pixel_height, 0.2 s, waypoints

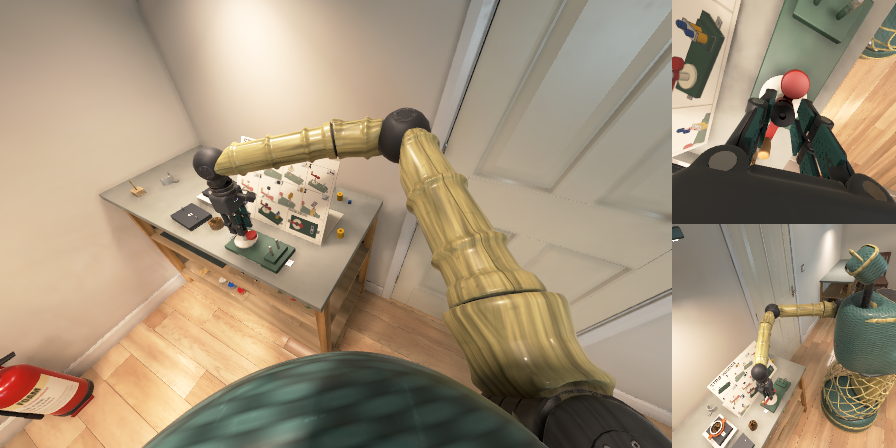R -319 536 521, 1 100 0, -32 1 -95, 30. Base. Camera 635, 0 71 70, 100 0 0

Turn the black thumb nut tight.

R239225099500501500487 B500500500
